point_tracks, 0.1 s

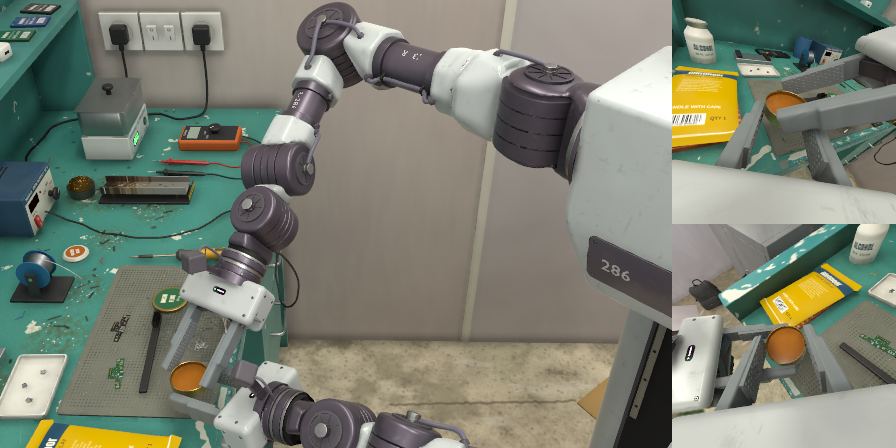R -187 193 920, -41 88 -26, -87 -29 40, 49. L -187 207 937, -85 -12 52, 49 -52 70, 48. Camera 780, -1 -80 -60
0: (228.5, 290.4, 0.951)
1: (208.0, 386.8, 0.906)
2: (164.6, 366.5, 0.933)
10: (263.7, 407.7, 0.876)
11: (205.2, 367.0, 0.961)
12: (171.5, 403.0, 0.914)

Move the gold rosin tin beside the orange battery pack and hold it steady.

0: (227.9, 290.5, 0.951)
1: (215.0, 390.4, 0.902)
2: (156.9, 363.3, 0.938)
10: (264.1, 407.8, 0.876)
11: (203.2, 369.2, 0.958)
12: (174.1, 400.2, 0.917)
